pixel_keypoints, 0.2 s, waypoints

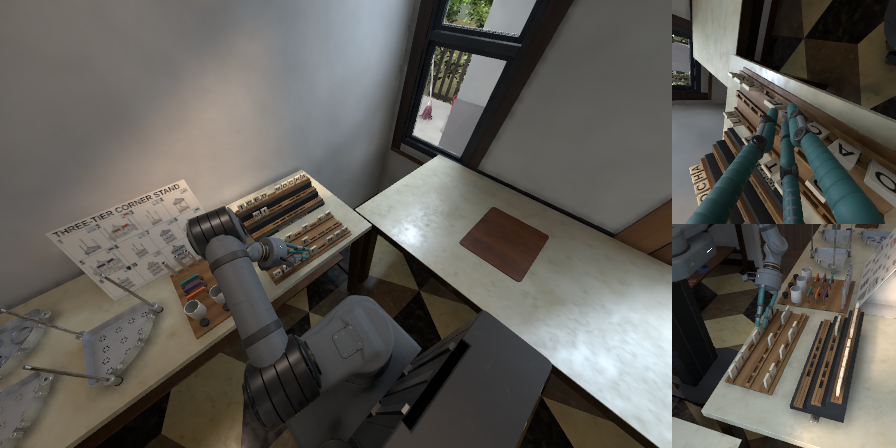R -129 116 908, 56 11 82, 28 91 -32, 18. Base. Camera 825, 0 -65 -76

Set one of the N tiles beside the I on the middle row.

R445541500466537498469546502 B500500500
